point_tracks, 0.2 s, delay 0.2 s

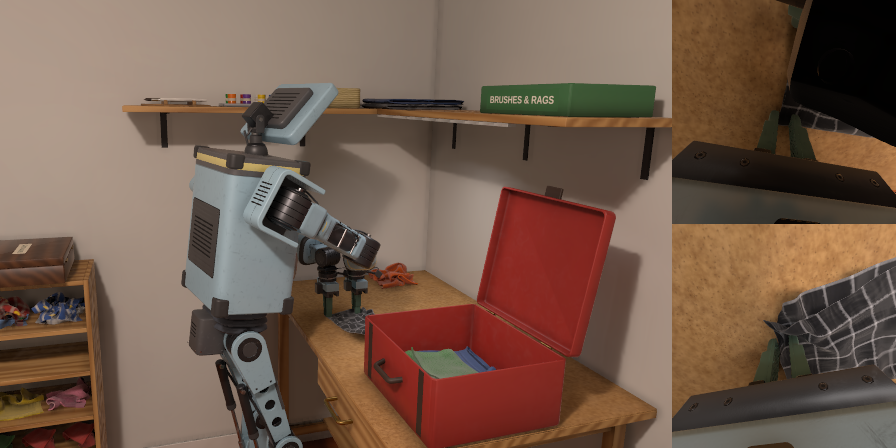R 76 316 2152, 1 99 16, 33 15 -93, 15. L -29 322 2116, 0 99 16, 34 15 -93, 16. Base. Camera 767, 2 -98 -21
0: (355.6, 276.7, 2.133)
1: (353.9, 306.9, 2.168)
2: (357.3, 309.6, 2.136)
10: (327.0, 279.4, 2.097)
11: (328.8, 312.8, 2.100)
12: (325.5, 309.9, 2.133)
base: (0.000, 0.000, 0.000)

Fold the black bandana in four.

0: (355.9, 277.5, 2.131)
1: (353.8, 307.4, 2.168)
2: (357.2, 310.3, 2.136)
10: (327.2, 280.1, 2.095)
11: (328.6, 313.5, 2.100)
12: (325.3, 310.4, 2.133)
